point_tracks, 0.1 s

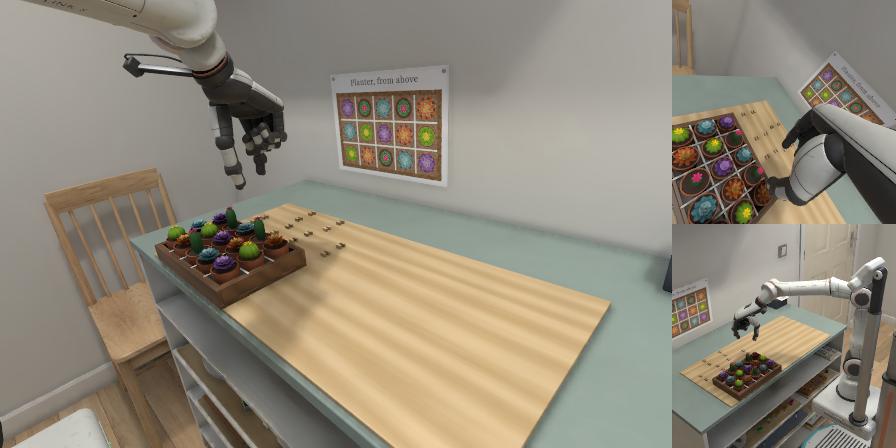R -167 -101 728, 11 92 39, 28 -40 87, 39, tips 21 25 177, 21 108 178, 9 62 105, -14 57 94, -30 56 85. Base. Camera 375, -10 -92 -39
0: (235.9, 106.8, 0.682)
1: (241.5, 175.2, 0.703)
2: (256.0, 166.7, 0.754)
3: (0.021, 0.025, 0.177)
4: (0.021, 0.108, 0.178)
5: (0.009, 0.062, 0.105)
6: (-0.014, 0.057, 0.094)
7: (-0.030, 0.056, 0.085)
base: (0.000, 0.000, 0.000)

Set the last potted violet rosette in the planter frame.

done
